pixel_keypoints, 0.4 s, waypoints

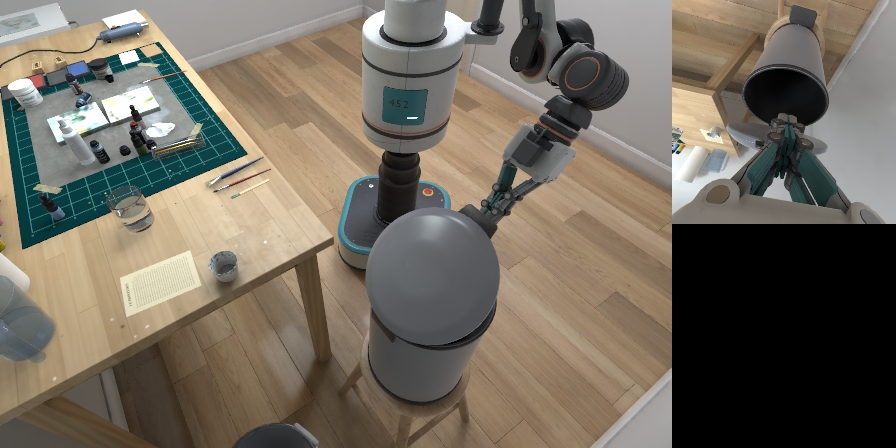R 278 -18 708, -43 78 46, 54 63 -56, 0. Camera 729, -5 -65 -76

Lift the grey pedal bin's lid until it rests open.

R677372372629463401640477394
